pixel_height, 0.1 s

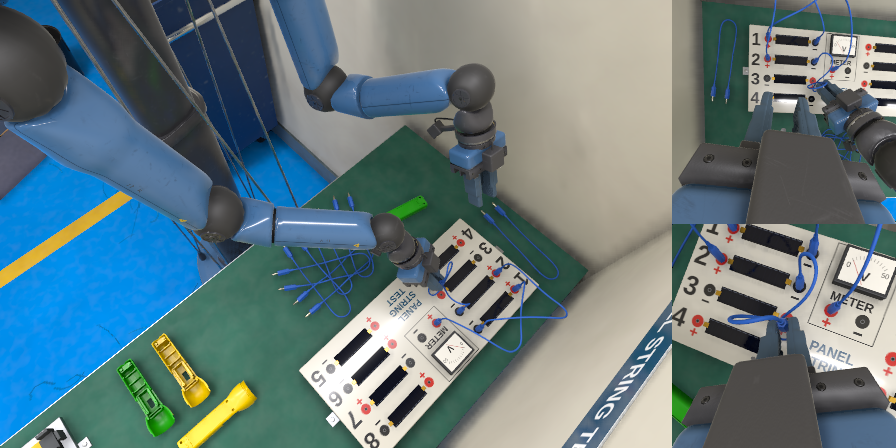R 223 914 296, 58 79 -20, -29 -3 -96, 12. L 283 713 410, 29 87 -41, -81 0 -59, 27. Base. Camera 1011, -1 90 44, 100 1 0

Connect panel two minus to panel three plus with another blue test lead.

R439285080500500500489 L481193297500500500500 B500500500
